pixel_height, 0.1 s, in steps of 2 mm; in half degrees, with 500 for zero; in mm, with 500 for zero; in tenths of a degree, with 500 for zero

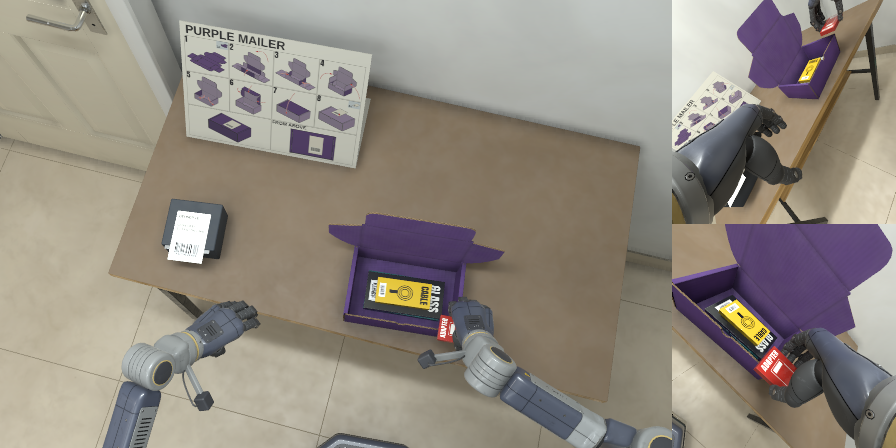R 235 1373 231, 1 100 -4, -2 4 100, 46, tips 15 15 124, 21 79 125, 3 75 125, -13 72 122, -28 73 109. L -207 1343 213, 11 99 9, -75 14 -64, 69, tips 15 -5 125, 21 -88 125, 4 -88 125, -12 -89 122, -28 -91 109. Base. Camera 2279, -1 95 32, 100 1 0

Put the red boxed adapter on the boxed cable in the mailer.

R436310454501497501486t502529493i500483497m500489497r500496499l500500500 L236335467500500500501t500500500i500500500m500500500r500500500l500499500 B500500500
